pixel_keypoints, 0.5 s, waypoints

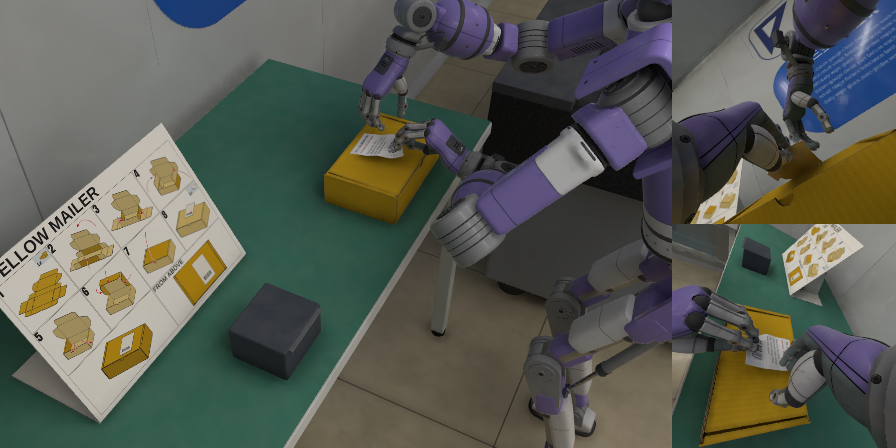R 114 -225 1543, 17 71 68, -81 49 -31, 40, tips 15 19 125, 21 74 125, 4 74 125, -12 75 122. L 138 -174 1494, -82 -2 57, 34 79 51, 0, tips 16 -41 123, 21 -50 125, 5 -50 125, -12 -45 119. Base. Camera 1821, -1 -72 -69

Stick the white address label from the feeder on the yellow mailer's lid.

R537298493554361493534378494t500500500i500500500m500500500r500500500 L619368500567379500564366500t504469483i497522488m500513492 B500500500
